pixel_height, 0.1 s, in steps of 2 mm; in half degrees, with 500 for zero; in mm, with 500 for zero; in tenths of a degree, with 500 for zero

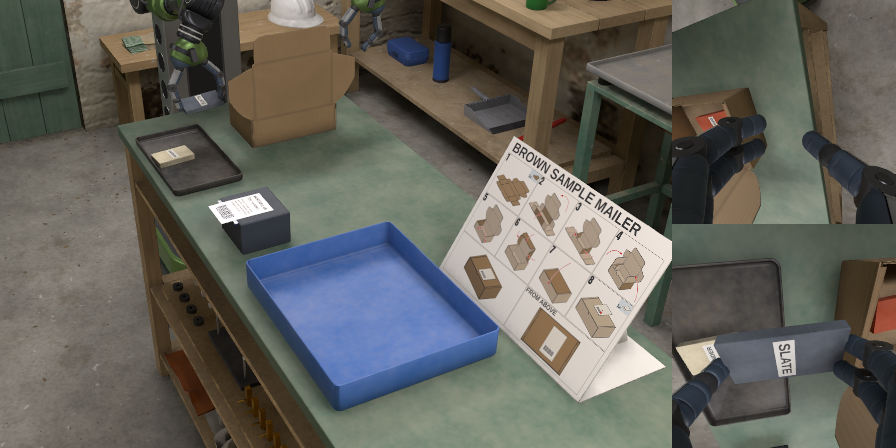R -333 905 1977, 17 98 -9, 86 -11 49, 90, tips 0 -54 145, 12 57 147, -12 49 147. L 54 864 2238, -27 94 -22, 94 30 14, 30, tips 0 24 146, 12 -23 146, -12 -23 147. Base. Camera 1878, 0 54 84, 100 0 0

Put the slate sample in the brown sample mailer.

R229087491504493495485t500522500i500476500m500488500 L355042507500500500499t500500500i500500500m500499500 B500500500
